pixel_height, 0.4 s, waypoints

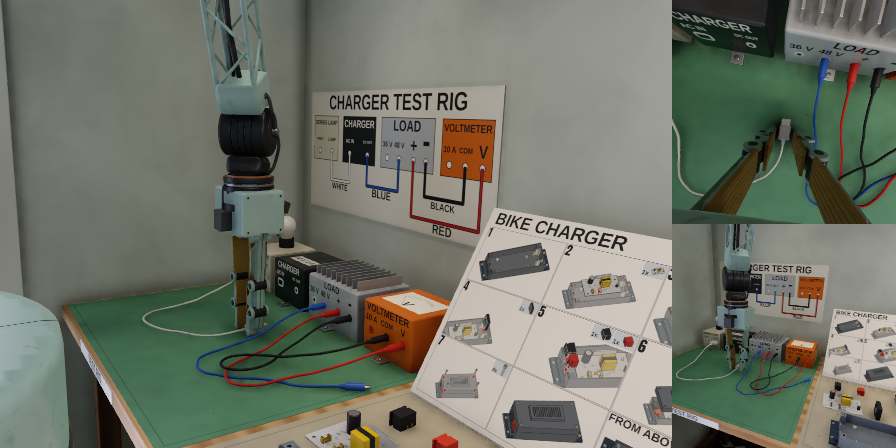R -151 371 1053, 0 100 0, 57 0 -82, 34. Camera 398, 0 18 98, 100 -2 0

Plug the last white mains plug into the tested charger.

R249317027500500500466
